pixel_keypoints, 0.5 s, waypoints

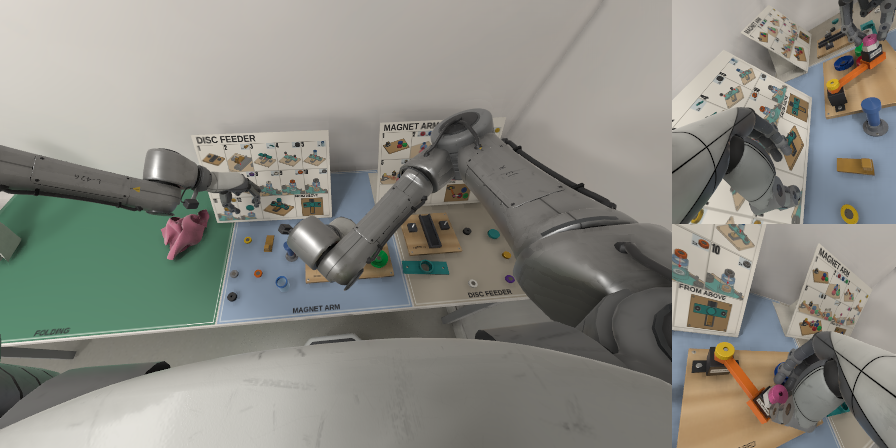R 6 61 641, 0 54 84, 58 -69 44, 25, tips 15 29 135, 26 70 135, 7 70 135, -11 47 61. L -282 -56 702, 0 54 84, -81 49 -31, 41, tips 14 -22 134, 25 -79 136, 7 -80 135, -11 -43 71. Base. Head -5 57. Camera 693, 0 -54 -84

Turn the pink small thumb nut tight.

R502496500498542495504519506t500499500i499502500m500503500r500497509 L395432500401478502418466498t500500500i500500500r500500500 B500500500
